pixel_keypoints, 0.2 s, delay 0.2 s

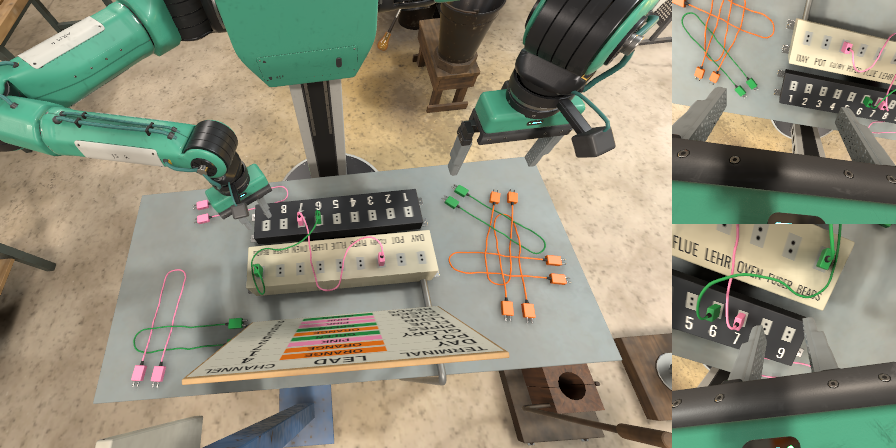R -174 -14 685, 15 52 84, -82 53 -19, 38. L 242 -96 476, 7 44 90, -99 11 2, 110. Camera 818, -7 -44 -90

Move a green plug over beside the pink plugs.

R379476446416510460389519473 L694313503
